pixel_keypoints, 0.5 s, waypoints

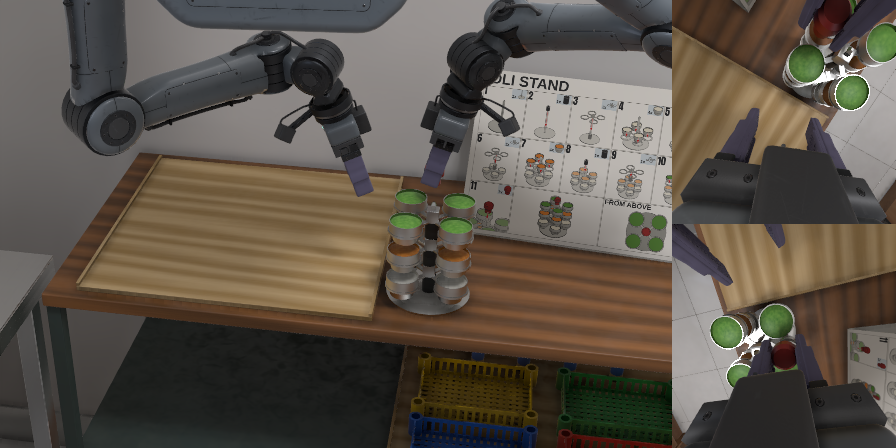R 158 -83 1827, -27 80 54, 20 -50 84, 30. L 37 -78 1833, 32 79 53, 18 50 -85, 63. Base. Camera 1057, 2 -86 -51

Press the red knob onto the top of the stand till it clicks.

R620347478595452480597434476 L499337500 B500500500
